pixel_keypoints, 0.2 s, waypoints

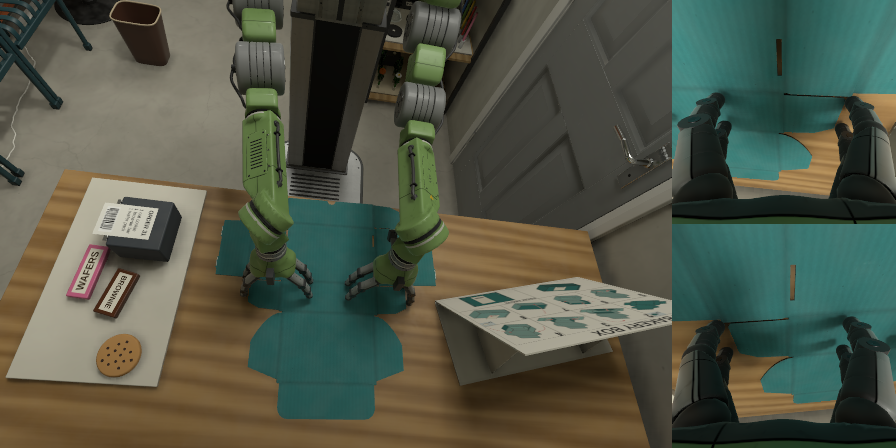R -135 143 801, -6 61 79, 100 4 4, 126, tips 18 -74 146, 18 74 147, -18 74 147, -18 -74 147. L 103 162 829, -21 60 77, 98 13 17, 126, tips 18 76 146, 18 -74 147, -18 -74 147, -18 74 147. Base. Camera 1637, 13 -43 -89

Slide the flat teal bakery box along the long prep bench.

R435549501408589501471592501t500500500i500500500m500500500r500500500 L558561502570603502512595500t500496502 B500500500
